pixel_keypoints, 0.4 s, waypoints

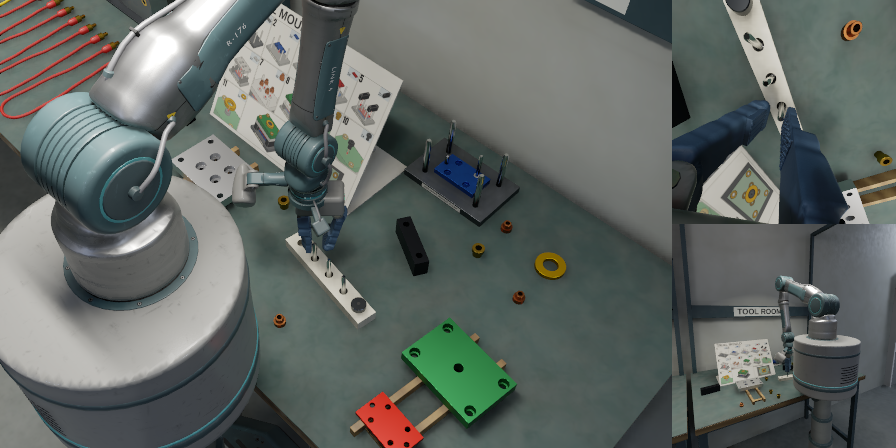R -44 34 1353, 1 62 78, -100 1 1, 19. Base. Camera 1156, 0 -62 -79

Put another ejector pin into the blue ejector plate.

R474474512487536511465536511 B500500500
